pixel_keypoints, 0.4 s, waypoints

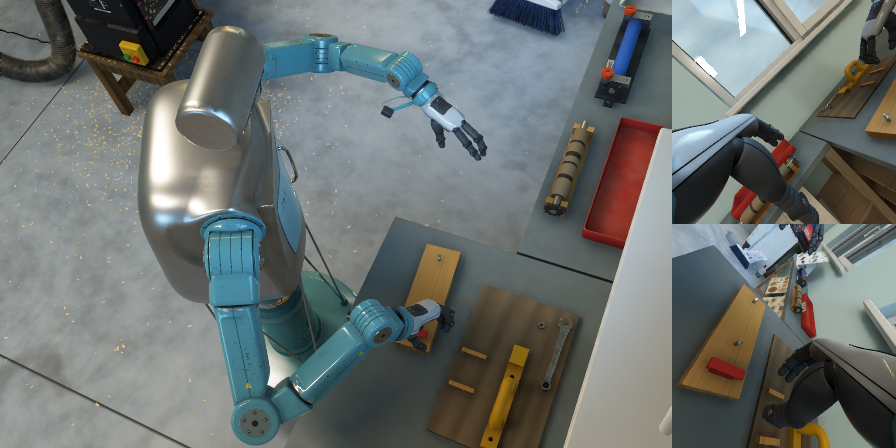R 203 235 1446, 35 65 68, 71 -65 25, 46, tips 15 17 124, 21 77 125, 5 78 125. L 287 -174 1595, 42 67 61, -61 -29 74, 96, tips 15 12 123, 21 -106 124, 4 -106 125. Base. Camera 1473, -16 -51 -84

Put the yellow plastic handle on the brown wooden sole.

R621635460605694469634679463t500500500m500500500 L605327500m500500500 B500500500
